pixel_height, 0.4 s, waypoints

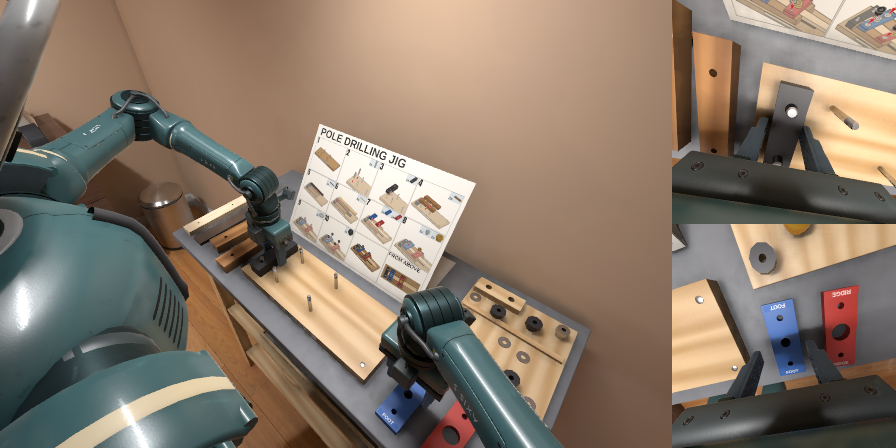R 112 564 229, 0 100 0, 70 0 -71, 59. L -164 575 543, 0 100 0, 72 0 -69, 45. Base. Camera 618, -2 66 75, 100 2 0

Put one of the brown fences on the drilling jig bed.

L260235086500499500511 B500500500
